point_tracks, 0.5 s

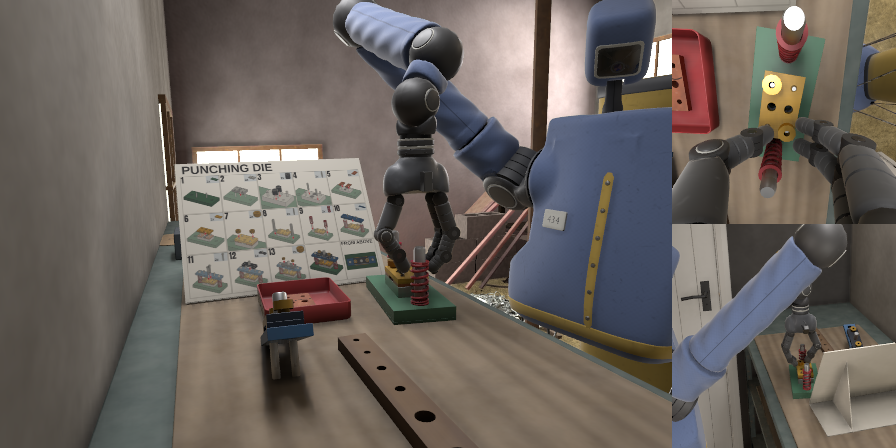R 138 62 795, 3 99 15, 97 -7 22, 26, tips 0 -25 177, 15 24 178, -15 23 178. Camera 281, -3 -99 -15
0: (415.1, 189.4, 0.777)
1: (403.1, 260.5, 0.790)
2: (428.1, 258.2, 0.800)
3: (0.000, -0.025, 0.177)
4: (0.015, 0.024, 0.178)
5: (-0.015, 0.023, 0.178)

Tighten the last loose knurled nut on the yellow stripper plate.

0: (416.0, 191.5, 0.777)
1: (410.6, 263.1, 0.785)
2: (422.1, 260.0, 0.804)
3: (0.000, -0.015, 0.175)
4: (0.015, 0.017, 0.178)
5: (-0.015, 0.014, 0.177)
